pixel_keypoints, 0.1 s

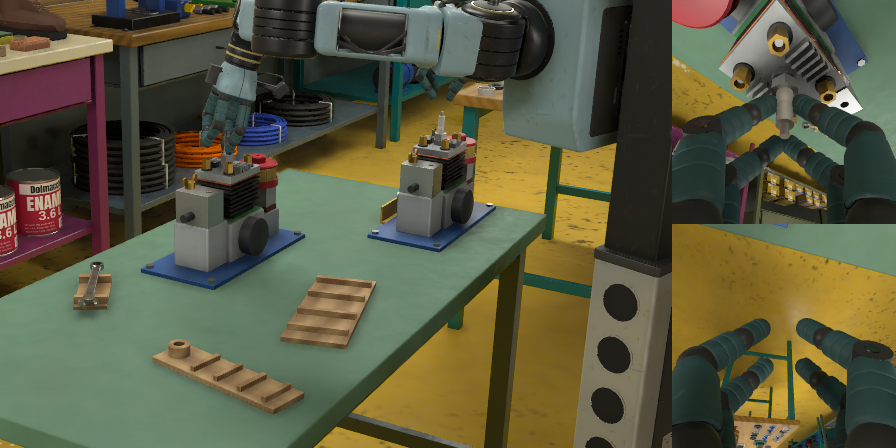R 218 -275 2176, 4 81 58, -97 -10 21, 19, tips 19 -18 131, 19 17 131, -19 17 131, -19 -17 131. L -198 -137 1780, -31 93 22, 32 32 -89, 8, tips 19 13 130, 19 -12 130, -19 -6 129, -19 5 128. Base. Camera 648, 3 -95 -32

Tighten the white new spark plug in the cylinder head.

R606218500613299500597297500t500500500i500499500m500500500r500500500 L402273501385380500380374497t500501500i500499501m500498500r500501500 B500500500
